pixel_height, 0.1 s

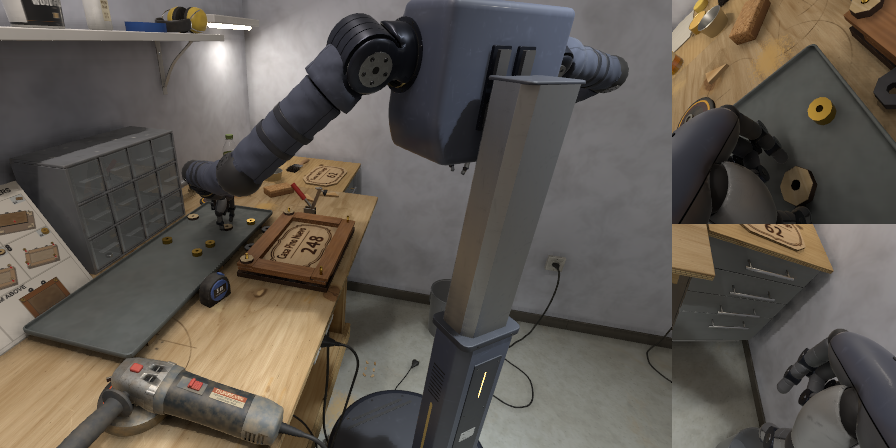R 472 422 1340, 0 100 0, -60 0 80, 18, tips 15 24 125, 15 69 126, 6 44 74, -9 40 66, -21 39 60. L -329 538 1068, 0 100 -1, -23 0 -97, 27, tips 15 -17 124, 15 -76 125, 6 -43 74, -10 -41 66, -22 -39 59. Base. Camera 586, 2 45 90, 100 -4 0

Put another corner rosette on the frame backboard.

R457168163500500500501t500500500i500499500m500500500l500500499 L226224038500500500501t500500500i500500500m500500500r500500500l501500500
